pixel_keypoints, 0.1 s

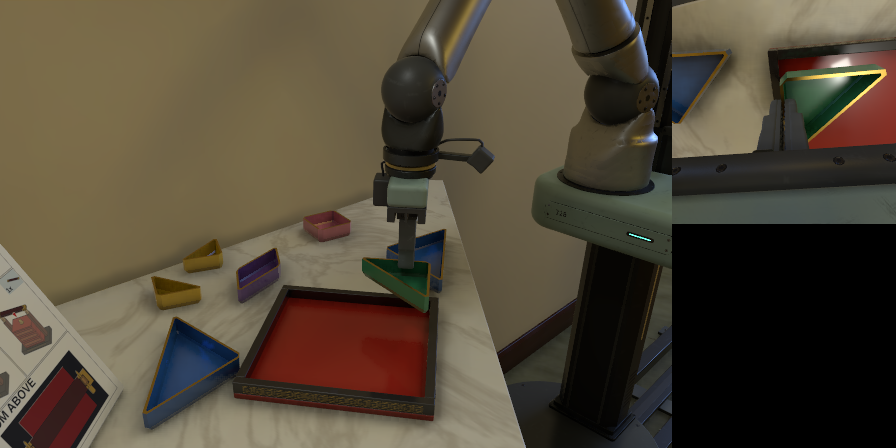R 94 45 792, 1 92 40, -17 39 -90, 2. Camera 449, -1 -92 -40

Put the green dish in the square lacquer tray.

R572446512568566509568575514
